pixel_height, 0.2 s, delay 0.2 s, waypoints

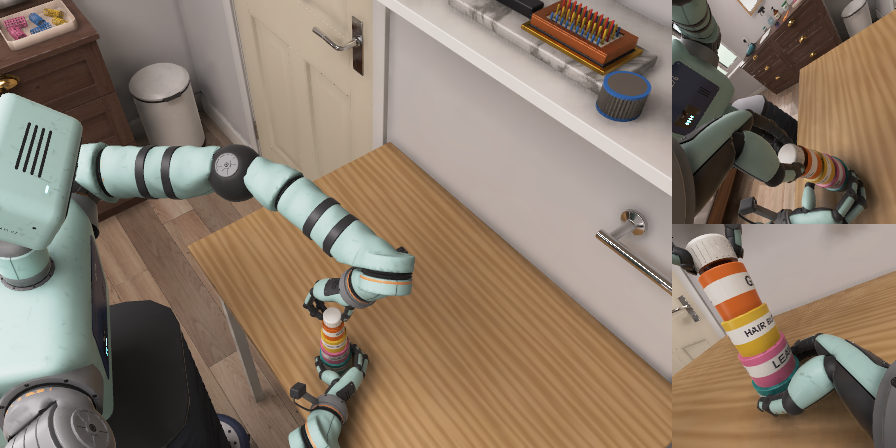R -46 1042 569, -33 37 87, 93 0 36, 52, tips 14 8 105, 19 72 105, 4 73 105. L -45 899 571, 0 100 -1, 94 0 -34, 25, tips 14 -20 104, 18 -57 105, 3 -58 105. Base. Camera 1062, -3 76 65, 100 4 0

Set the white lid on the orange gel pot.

R335355017500500500486t501532493i498478497m500488498 L333313161501597499485t500482495i500512497m501508498 B500500500
